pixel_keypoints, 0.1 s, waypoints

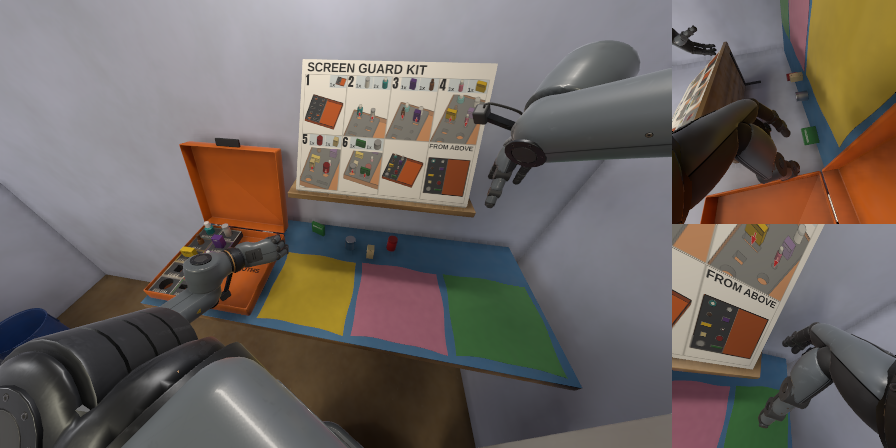R 328 -76 460, 0 74 67, 57 -55 61, 96, tips 17 -13 122, 29 106 123, 6 107 125, -18 107 121. L -189 67 700, 6 -24 97, -99 13 9, 25, tips 17 -18 124, 26 -74 125, 6 -44 75, -13 -40 67. Base. Head 35 42. Camera 629, 0 -74 -67

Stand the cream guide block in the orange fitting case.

R691354500 L445557498451537500465533498t500500500i501500500m500500500r500500500 E498500
